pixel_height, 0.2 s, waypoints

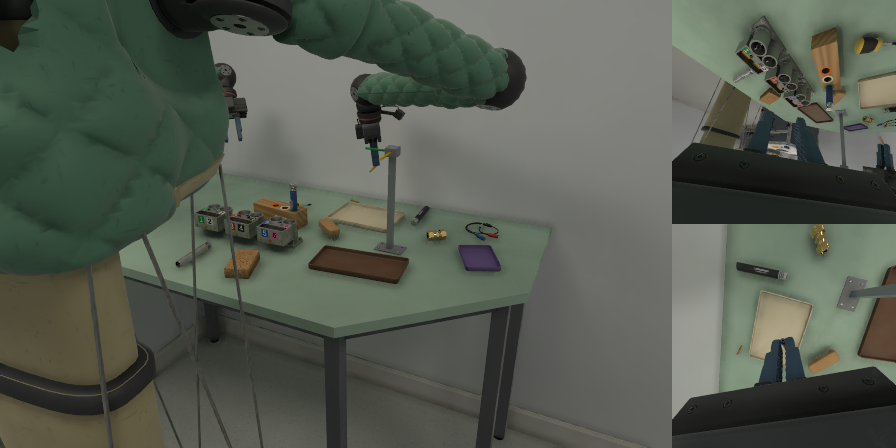R 109 456 1501, 14 99 5, -3 6 -100, 6. L -316 398 1576, 20 75 -62, 95 0 31, 30. Base. Camera 658, -1 40 92, 100 1 0

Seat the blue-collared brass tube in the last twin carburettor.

R356161202501491489498 L232136260 B500500500
